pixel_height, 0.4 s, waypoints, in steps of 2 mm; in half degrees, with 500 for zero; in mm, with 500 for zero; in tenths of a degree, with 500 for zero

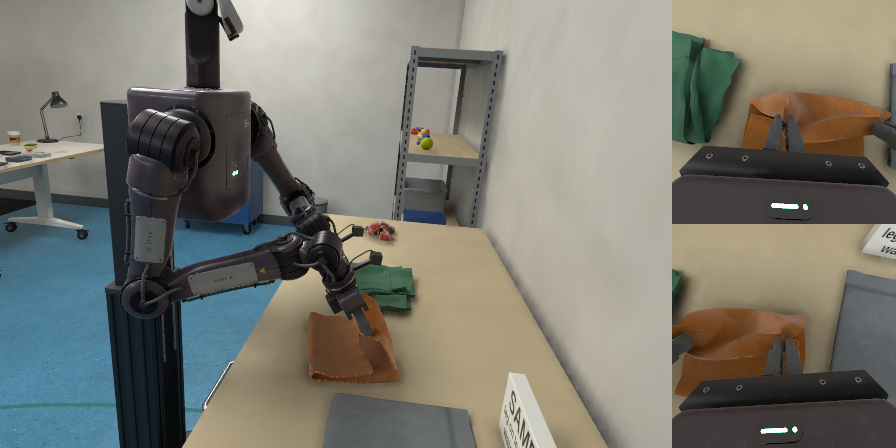R 98 509 892, 48 87 10, 21 0 -98, 4. L 85 505 1042, 57 82 4, 7 0 -100, 6. Base. Camera 1417, 2 29 96, 100 -6 0

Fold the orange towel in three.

R349336444501500494499 L342302447500500491498
